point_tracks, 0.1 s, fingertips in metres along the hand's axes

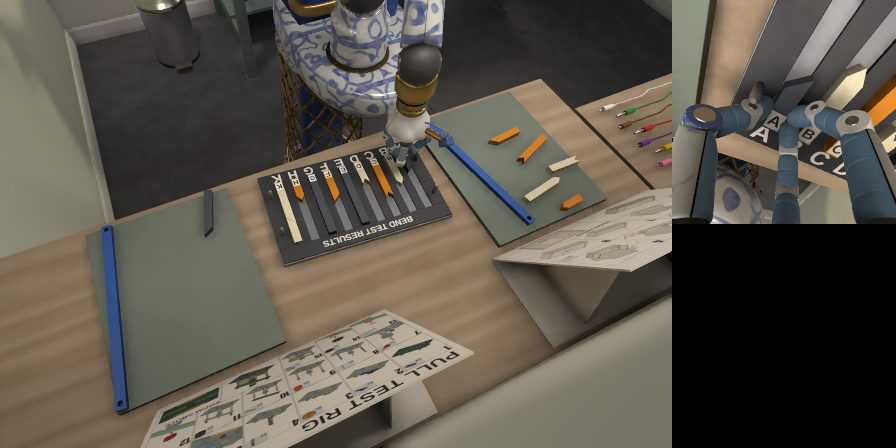R 149 -152 926, 3 49 87, -95 29 -14, 9, tips 0 -18 145, 6 8 141, -5 8 141. Base. Camera 751, 3 -50 -87
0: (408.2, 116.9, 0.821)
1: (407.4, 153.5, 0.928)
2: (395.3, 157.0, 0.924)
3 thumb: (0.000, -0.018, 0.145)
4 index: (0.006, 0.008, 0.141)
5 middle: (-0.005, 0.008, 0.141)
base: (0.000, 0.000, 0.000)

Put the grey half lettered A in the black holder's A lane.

0: (408.4, 116.6, 0.821)
1: (405.6, 153.9, 0.926)
2: (397.3, 156.3, 0.924)
3 thumb: (0.000, -0.016, 0.144)
4 index: (0.004, 0.006, 0.140)
5 middle: (-0.004, 0.006, 0.140)
